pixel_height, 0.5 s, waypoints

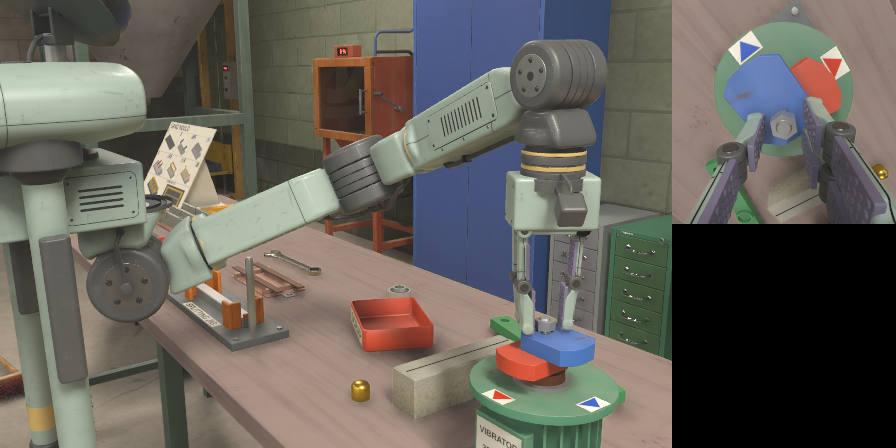R 216 264 693, 0 100 0, -100 0 6, 29. Base. Camera 469, -1 23 97, 100 2 0

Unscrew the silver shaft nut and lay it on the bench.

R544309206500625500500 B500500500
